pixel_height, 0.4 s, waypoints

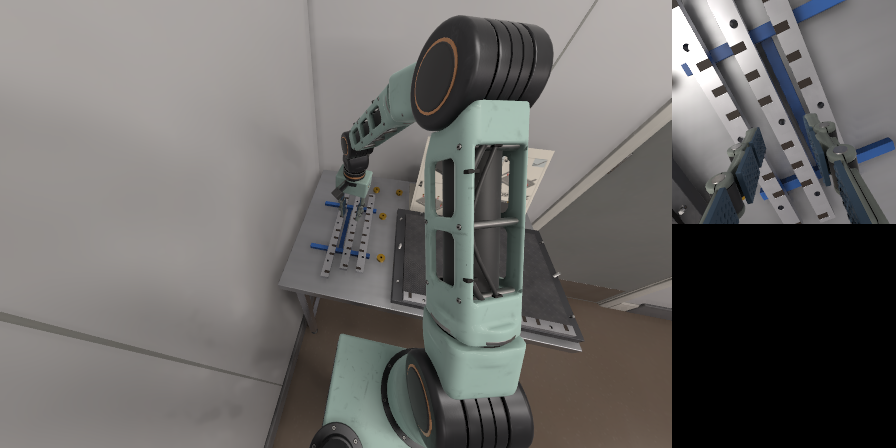R 52 597 516, 0 100 5, -93 -2 37, 42. Base. Head 12 52. Camera 715, 0 79 62, 100 0 0

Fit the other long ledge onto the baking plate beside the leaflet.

R338212085494482498500 B500500500
